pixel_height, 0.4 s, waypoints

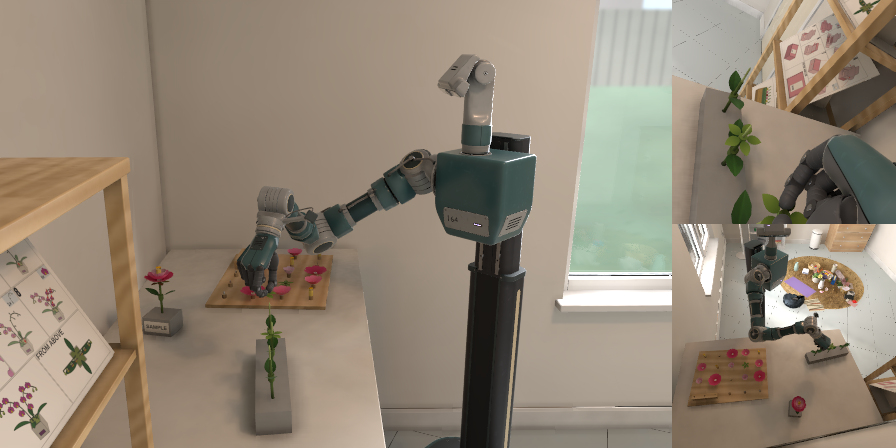R -160 543 1280, 6 100 -2, -42 1 -91, 0, tips 18 35 106, 19 55 108, 7 45 64, -11 42 57, -22 41 51. Base. Camera 727, 0 28 96, 100 0 0

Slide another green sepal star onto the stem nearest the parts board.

R267298175498500497501t500504498i500496498m500500500r500500500l500500500 B500500500
